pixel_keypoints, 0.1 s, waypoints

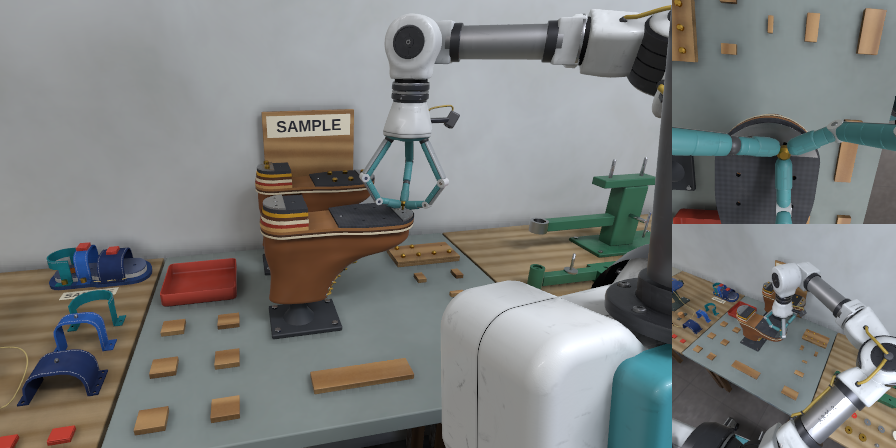R 120 -12 770, 0 93 38, -24 36 -90, 9, tips 0 -11 167, 9 5 167, -10 5 167. Base. Camera 485, 0 -93 -38

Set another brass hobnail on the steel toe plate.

R569399505566493500564499510t500502500i497498499m503499499 B500501500
